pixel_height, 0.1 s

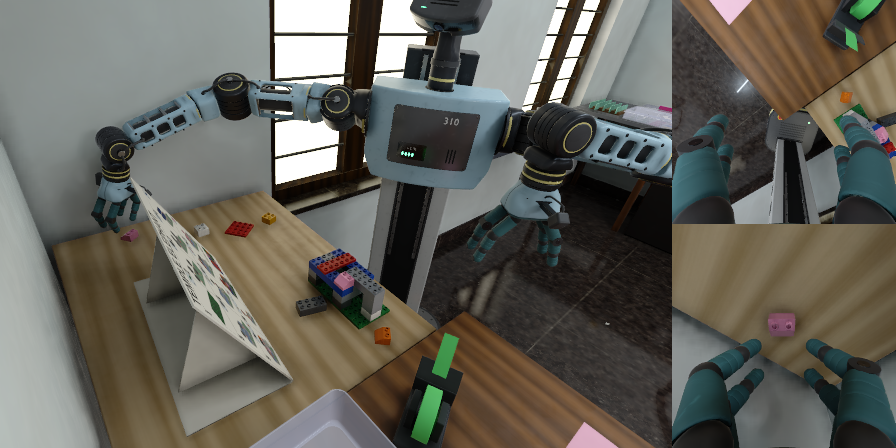R -534 568 859, -21 98 5, -22 0 -98, 45, tips 19 -31 131, 19 31 131, -19 30 131, -19 -31 131. L 342 372 545, 0 100 1, -100 0 0, 112, tips 19 66 131, 19 -66 131, -19 -66 131, -19 66 131. Base. Camera 624, 4 53 85, 100 -8 0

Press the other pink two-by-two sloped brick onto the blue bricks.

R118220053500500500499t500501500i500500500m500499500r500502500 L511250252 B500500500
